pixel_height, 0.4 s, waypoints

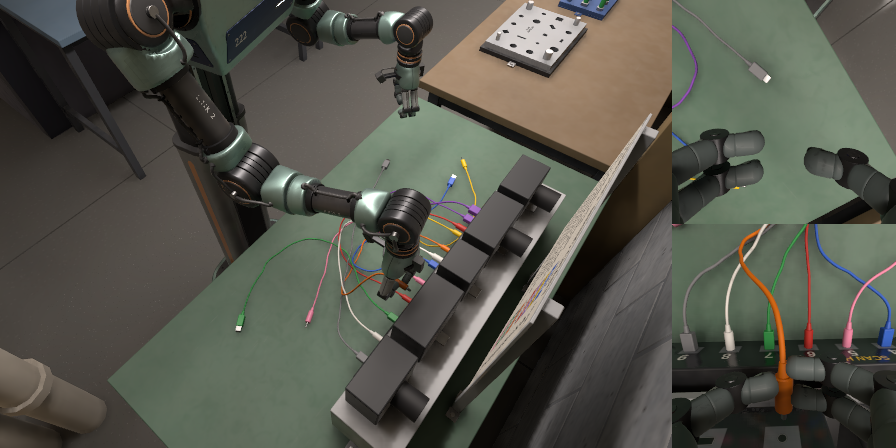R 114 797 404, 5 100 0, 60 -3 80, 5, tips 0 -12 128, 12 9 130, -12 11 131. L 168 783 928, 0 100 0, -22 0 98, 26, tips 0 22 130, 12 -21 130, -12 -21 130. Base. Camera 954, -1 82 57, 100 2 0

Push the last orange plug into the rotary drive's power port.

R397284158500500500495t500512493i500489493m500487493 L401108171500500500499t500499500i500500500m500500500 B500500500
